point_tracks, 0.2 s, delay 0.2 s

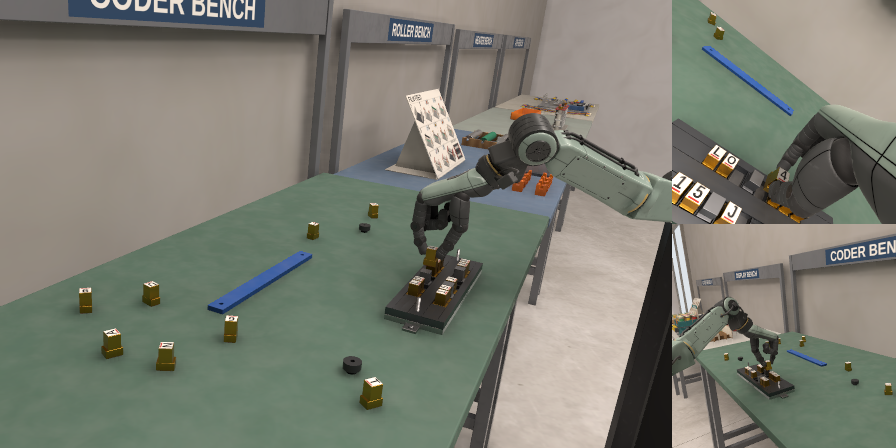R 179 44 1154, -15 93 33, -89 -27 36, 3, tips 20 41 148, 21 72 149, 8 54 76, -14 52 67. Base. Camera 1323, 9 -95 -31
0: (445.4, 185.0, 1.114)
1: (438.1, 248.9, 1.149)
2: (426.1, 245.3, 1.158)
3: (0.020, 0.041, 0.148)
4: (0.021, 0.072, 0.149)
5: (0.008, 0.054, 0.076)
6: (-0.014, 0.052, 0.067)
base: (0.000, 0.000, 0.000)

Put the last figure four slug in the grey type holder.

0: (445.4, 186.9, 1.116)
1: (437.0, 250.3, 1.153)
2: (426.8, 247.2, 1.160)
3: (0.021, 0.056, 0.143)
4: (0.023, 0.058, 0.144)
5: (0.008, 0.053, 0.076)
6: (-0.014, 0.051, 0.067)
